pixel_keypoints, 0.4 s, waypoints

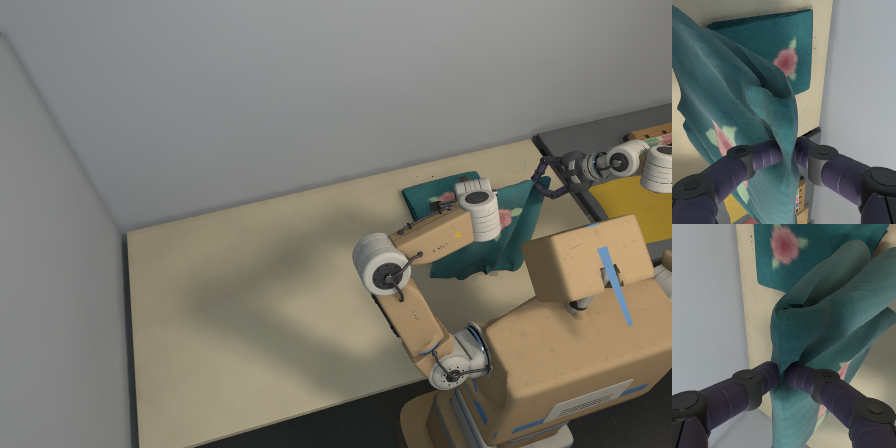R 486 -101 1297, -46 14 88, 25 97 -2, 0, tips 0 -10 143, 0 7 144. L 311 -58 1268, 19 -2 98, -25 -97 2, 2, tips 0 11 144, 0 -8 143. Base. Camera 1409, -3 -60 -80

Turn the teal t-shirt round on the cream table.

R741420500697430500700442500t500522487i500469478 L632460500628457500630467500t500476487i500532479 B502453500
